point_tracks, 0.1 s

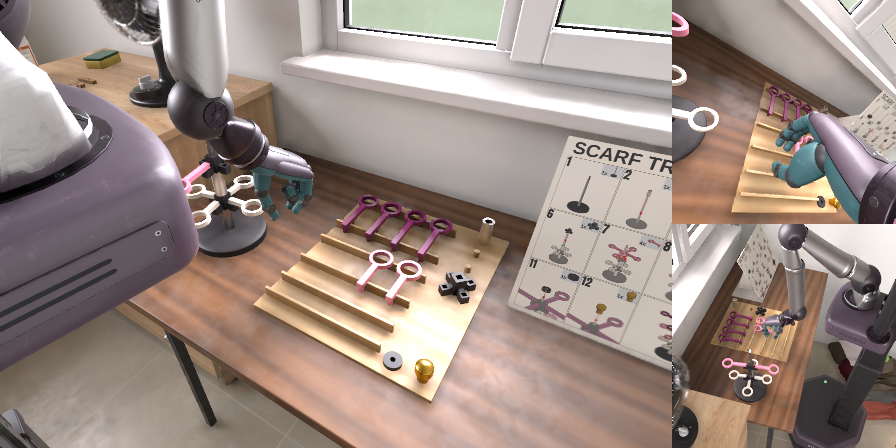R -88 -26 687, 0 80 60, 76 -39 52, 23, tips 15 28 124, 24 65 126, 6 66 125, -10 40 66, -22 39 59. Base. Camera 563, -3 -79 -61
0: (277.2, 142.2, 0.615)
1: (272.4, 212.3, 0.676)
2: (293.4, 203.1, 0.698)
3: (0.015, 0.028, 0.124)
4: (0.024, 0.065, 0.126)
5: (0.006, 0.066, 0.125)
6: (-0.010, 0.040, 0.066)
7: (-0.022, 0.039, 0.059)
base: (0.000, 0.000, 0.000)

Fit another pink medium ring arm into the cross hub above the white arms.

0: (293.7, 155.0, 0.614)
1: (293.3, 225.9, 0.672)
2: (305.7, 211.9, 0.702)
4: (0.024, 0.066, 0.126)
5: (0.007, 0.066, 0.124)
7: (-0.021, 0.039, 0.059)
